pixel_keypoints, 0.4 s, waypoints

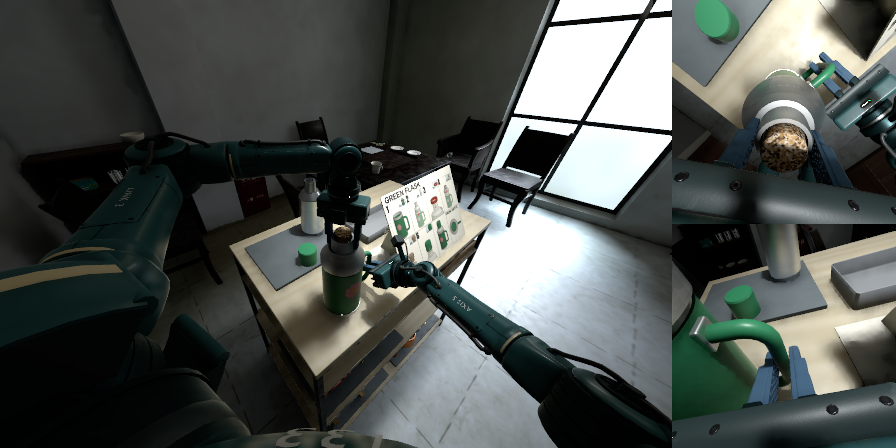R 94 128 686, -56 2 83, 77 -36 52, 13. L 17 41 549, 0 82 57, 95 18 -27, 56. Base. Head 33 35. Camera 1446, 0 -82 -58

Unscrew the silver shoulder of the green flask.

R560570500527563505531558495 L507459498517517542494530458 B500500500
